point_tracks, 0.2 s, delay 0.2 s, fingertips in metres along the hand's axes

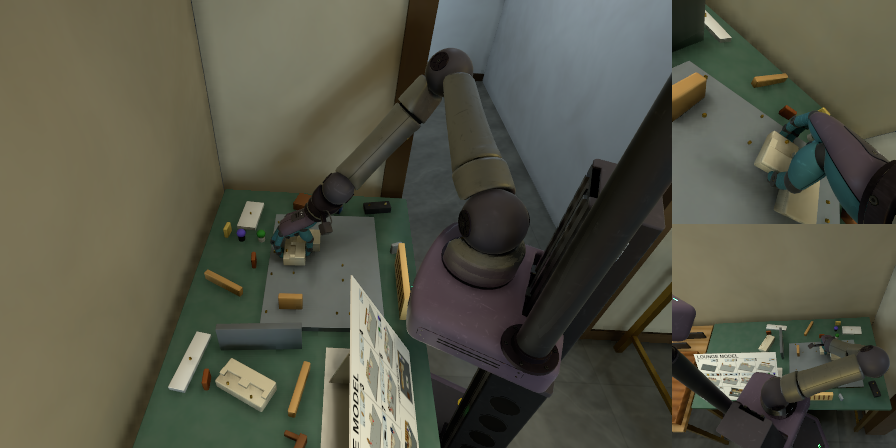R -112 74 1148, -2 73 68, -100 -2 -1, 52, tips 15 12 124, 24 80 125, 7 80 125, -10 43 56, -22 42 51. Base. Camera 889, 4 -73 -68
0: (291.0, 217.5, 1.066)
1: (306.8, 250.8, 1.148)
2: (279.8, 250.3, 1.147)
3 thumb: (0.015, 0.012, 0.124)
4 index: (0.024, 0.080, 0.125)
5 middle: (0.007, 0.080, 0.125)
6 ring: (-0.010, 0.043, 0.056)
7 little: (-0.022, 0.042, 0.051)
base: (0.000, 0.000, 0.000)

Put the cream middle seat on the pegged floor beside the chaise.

0: (291.2, 220.9, 1.074)
1: (304.1, 253.6, 1.156)
2: (282.8, 253.2, 1.155)
3 thumb: (0.017, 0.035, 0.120)
4 index: (0.023, 0.068, 0.124)
5 middle: (0.006, 0.069, 0.123)
